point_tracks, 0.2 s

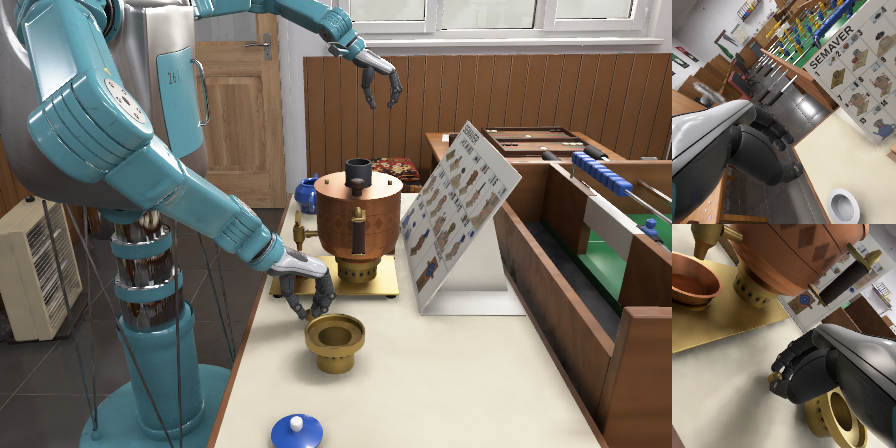R -48 151 906, 8 91 41, 95 -19 25, 7, tips 14 36 124, 24 59 126, 6 57 124. L 118 -310 1334, 9 92 39, -99 7 8, 28, tips 16 -25 124, 24 -68 125, 6 -68 126. Base. Camera 529, -1 -92 -40
0: (300.4, 248.3, 0.857)
1: (300.1, 311.2, 0.903)
2: (315.2, 307.5, 0.910)
3: (0.014, 0.036, 0.124)
4: (0.024, 0.059, 0.126)
5: (0.006, 0.057, 0.124)
10: (377.9, 53.4, 1.287)
11: (371.5, 103.0, 1.336)
12: (390.1, 101.4, 1.332)
13: (0.016, -0.025, 0.124)
14: (0.024, -0.068, 0.125)
15: (0.006, -0.068, 0.126)
base: (0.000, 0.000, 0.000)

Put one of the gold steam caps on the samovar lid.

0: (299.8, 237.0, 0.849)
1: (301.5, 300.6, 0.896)
2: (312.6, 297.9, 0.901)
3: (0.016, 0.042, 0.122)
4: (0.022, 0.053, 0.124)
5: (0.006, 0.055, 0.124)
10: (377.9, 53.4, 1.287)
11: (371.5, 103.0, 1.336)
12: (390.0, 101.4, 1.332)
13: (0.016, -0.026, 0.125)
14: (0.024, -0.068, 0.126)
